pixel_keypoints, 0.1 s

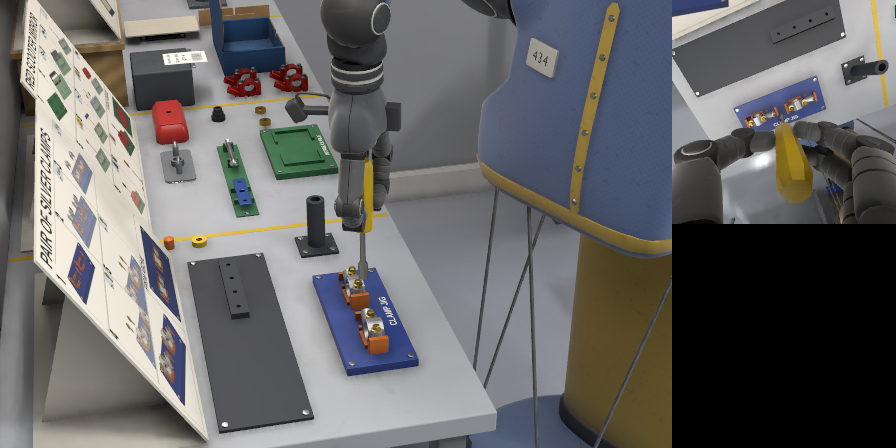R 32 -12 1350, 4 84 54, 21 -53 82, 18, tips 0 -20 158, 15 20 160, -15 20 160. Base. Camera 813, -2 -87 -49

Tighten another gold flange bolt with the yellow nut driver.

R524350507525485512521471503t500504498i500496499m500496499 B500500500
